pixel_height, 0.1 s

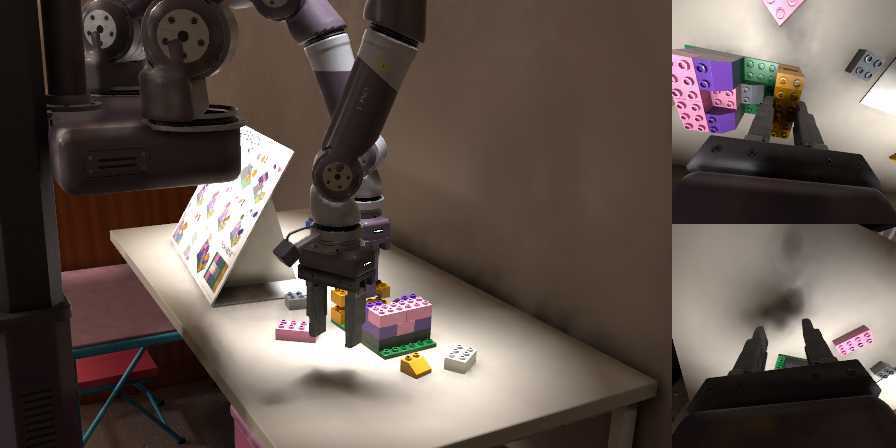R 6 411 926, 0 100 0, -82 0 57, 50. L 47 422 1130, 1 100 0, -50 1 86, 30. Base. Camera 481, 0 27 96, 100 -2 0

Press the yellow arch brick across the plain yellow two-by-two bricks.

R334330070 L359287056500500500470 B500500500
